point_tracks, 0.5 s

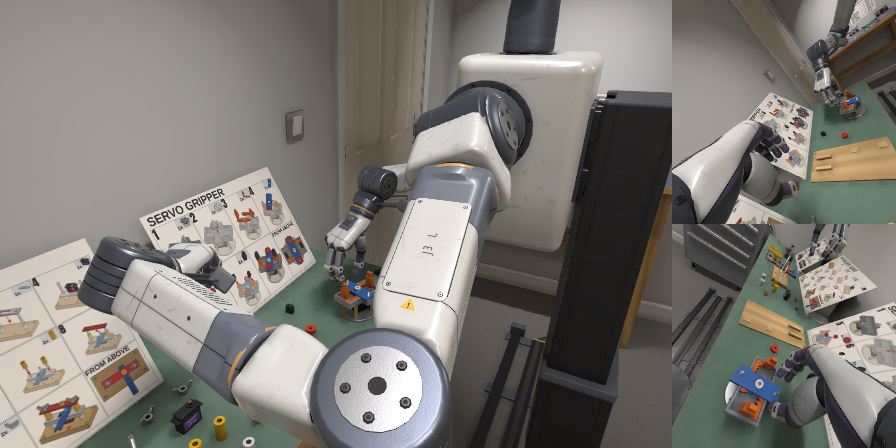R 28 115 1012, 2 93 37, -77 25 -58, 34, tips 15 22 124, 24 71 125, 7 72 125, -10 41 63, -22 39 57. L -200 114 689, 5 68 73, -8 73 -68, 40, tips 15 -19 124, 21 -74 125, 4 -74 125, -12 -75 122, -28 -77 109. Base. Camera 596, -1 -92 -39
0: (346.7, 224.9, 0.967)
1: (356.0, 269.3, 1.028)
2: (338.2, 276.8, 0.996)
3: (0.015, 0.022, 0.124)
4: (0.024, 0.071, 0.125)
5: (0.007, 0.072, 0.125)
6: (-0.010, 0.041, 0.063)
7: (-0.022, 0.039, 0.057)
10: (185.2, 246.5, 0.602)
11: (202.2, 312.3, 0.669)
12: (212.8, 280.1, 0.709)
13: (0.015, -0.019, 0.124)
14: (0.021, -0.074, 0.125)
15: (0.004, -0.074, 0.125)
16: (-0.012, -0.075, 0.122)
17: (-0.028, -0.077, 0.109)
base: (0.000, 0.000, 0.000)

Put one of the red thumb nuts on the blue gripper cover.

0: (346.6, 213.6, 0.956)
1: (356.2, 259.1, 1.017)
2: (337.9, 266.5, 0.985)
3: (0.015, 0.022, 0.125)
4: (0.024, 0.072, 0.125)
5: (0.006, 0.072, 0.125)
6: (-0.010, 0.040, 0.066)
7: (-0.021, 0.040, 0.059)
10: (185.1, 246.6, 0.601)
11: (202.2, 312.4, 0.669)
12: (212.7, 280.2, 0.709)
15: (0.004, -0.075, 0.125)
17: (-0.028, -0.078, 0.109)
